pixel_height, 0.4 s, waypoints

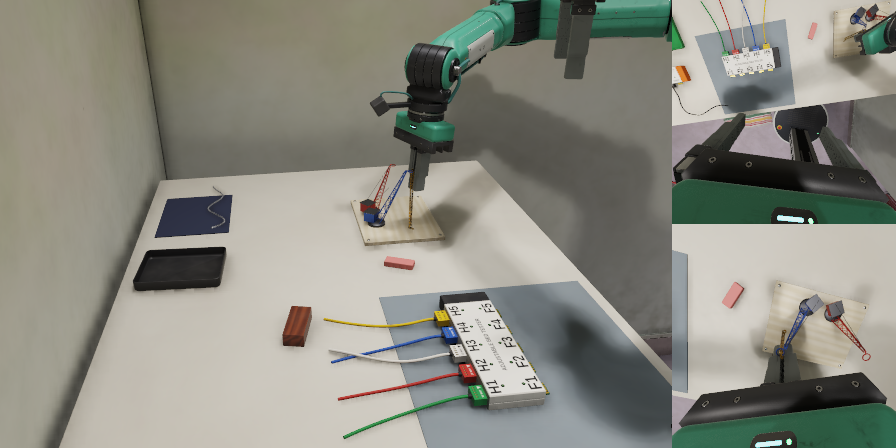R 137 428 1015, -9 99 -5, -51 -1 86, 3. L 291 161 779, 0 100 0, 21 0 98, 110. Base. Camera 528, -1 45 89, 100 2 0

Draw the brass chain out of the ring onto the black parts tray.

R416182101500500500503 L567057367500500500500
